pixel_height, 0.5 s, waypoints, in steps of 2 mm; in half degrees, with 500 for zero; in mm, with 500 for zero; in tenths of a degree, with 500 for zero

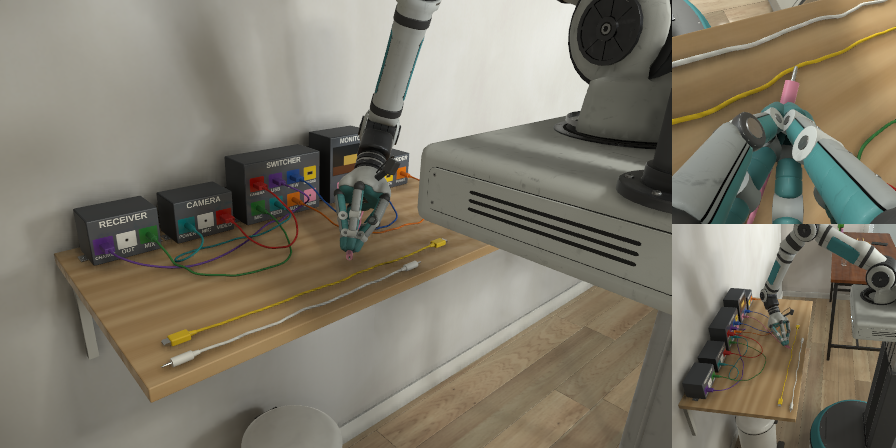R 34 375 832, -22 66 -72, -85 23 47, 2, tips 0 -8 150, 7 -3 151, 10 6 152, 1 7 150, -4 0 149. Base. Camera 1336, 0 38 93, 100 -1 0

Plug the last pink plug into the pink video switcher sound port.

R351237485500500500576t500545458i444519435m460452432r530451436l553515437 B500500500
